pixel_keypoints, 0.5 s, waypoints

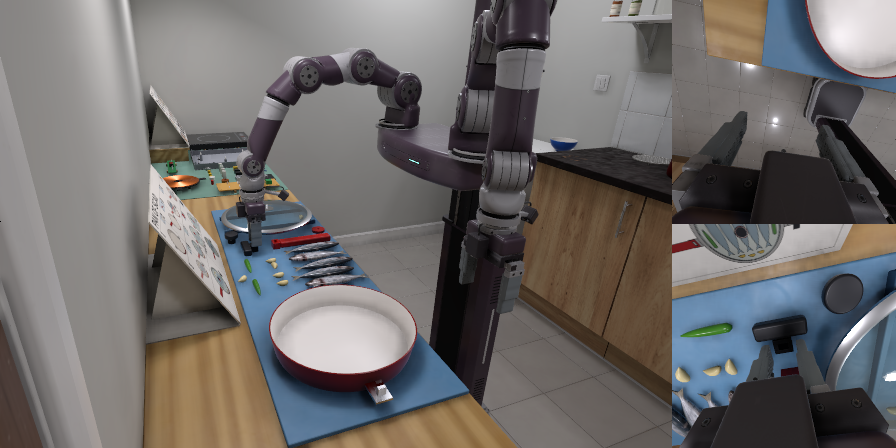R -234 44 1251, -2 92 39, -36 -37 86, 33. L 269 120 781, -2 92 38, -37 -36 86, 94. Base. Camera 577, 2 -92 -39

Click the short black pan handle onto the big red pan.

R416474507420535514418528500 L658507500
